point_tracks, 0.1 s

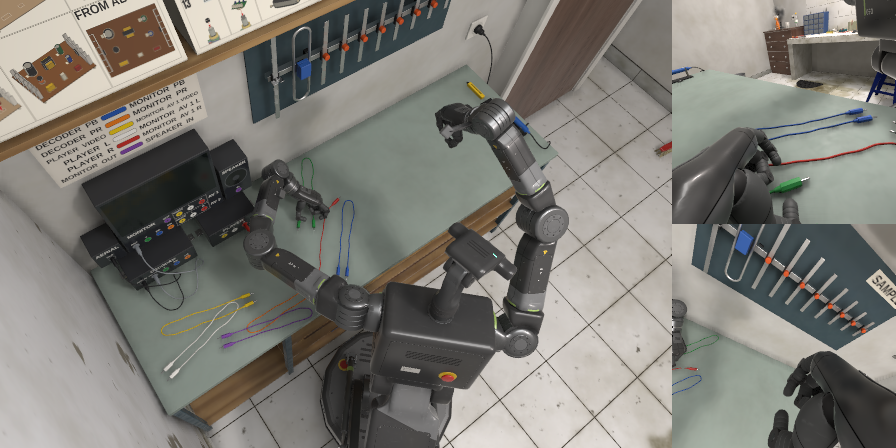R 285 -229 1339, -6 44 89, -36 -84 39, 8, tips 18 31 106, 18 64 108, 7 43 74, -10 40 66, -22 39 60. L -79 -11 1775, 9 82 56, -100 9 2, 27, tips 16 -18 108, 16 -75 108, 7 -44 74, -10 -40 66, -21 -39 60. Base. Camera 1604, 6 -44 -89
0: (455.9, 106.4, 1.232)
1: (445.8, 140.2, 1.333)
2: (441.0, 131.9, 1.344)
3: (0.018, 0.031, 0.106)
4: (0.018, 0.064, 0.108)
5: (0.007, 0.043, 0.074)
6: (-0.010, 0.040, 0.066)
7: (-0.022, 0.039, 0.060)
10: (308.3, 190.3, 1.707)
11: (305.6, 220.5, 1.775)
12: (318.9, 219.2, 1.774)
13: (0.016, -0.018, 0.108)
14: (0.016, -0.075, 0.108)
15: (0.007, -0.044, 0.074)
16: (-0.010, -0.040, 0.066)
17: (-0.021, -0.039, 0.060)
base: (0.000, 0.000, 0.000)

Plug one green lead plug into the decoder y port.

0: (455.8, 106.5, 1.231)
1: (445.7, 140.3, 1.333)
2: (440.9, 131.9, 1.344)
7: (-0.021, 0.039, 0.060)
10: (309.1, 190.7, 1.711)
11: (307.4, 220.6, 1.778)
12: (317.2, 219.8, 1.778)
13: (0.017, -0.027, 0.106)
14: (0.017, -0.068, 0.108)
15: (0.007, -0.044, 0.073)
base: (0.000, 0.000, -0.001)
